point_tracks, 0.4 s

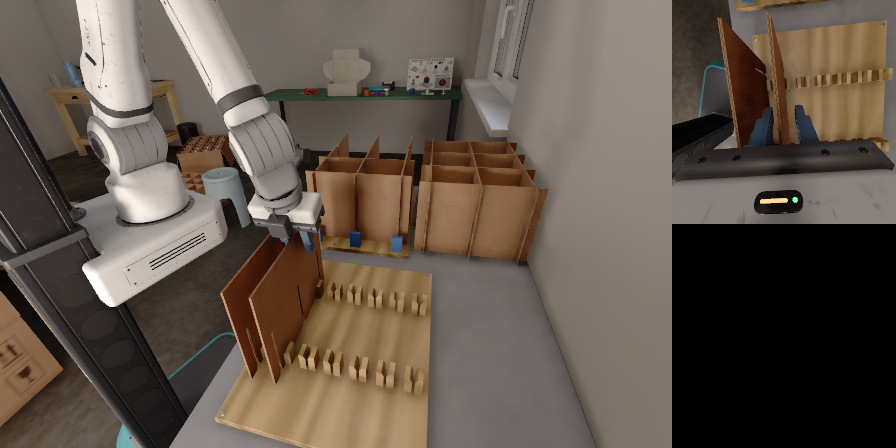R -67 39 584, 14 64 75, 96 10 -26, 28. Base. Camera 502, -6 -86 -52
0: (282.2, 198.7, 0.494)
1: (287.5, 242.4, 0.591)
2: (311.3, 245.4, 0.578)
base: (0.000, 0.000, 0.000)

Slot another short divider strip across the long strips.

0: (282.4, 198.5, 0.494)
1: (293.9, 243.0, 0.587)
2: (304.6, 244.3, 0.581)
